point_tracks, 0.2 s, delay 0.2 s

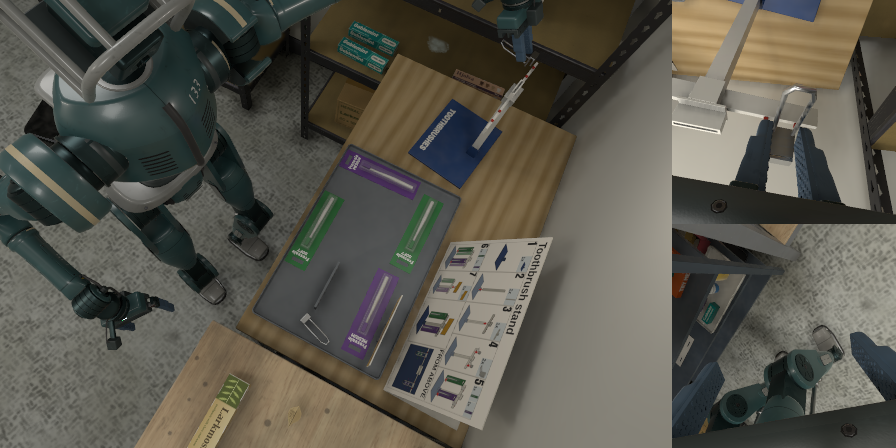R -487 244 1206, 26 35 90, -90 44 9, 110. L 435 -398 1063, 38 61 69, 61 -73 31, 21. Base. Camera 2002, 7 -34 -94
0: (117.9, 307.8, 1.098)
1: (170.7, 305.6, 1.200)
2: (128.2, 326.3, 1.212)
10: (517.5, 2.1, 0.980)
11: (527.4, 45.8, 1.069)
12: (518.9, 56.5, 1.057)
base: (0.000, 0.000, 0.000)

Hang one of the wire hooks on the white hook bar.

0: (118.0, 307.8, 1.098)
1: (170.8, 305.7, 1.200)
2: (128.2, 326.3, 1.212)
10: (518.1, 6.3, 0.986)
11: (525.8, 52.2, 1.072)
12: (521.6, 57.4, 1.066)
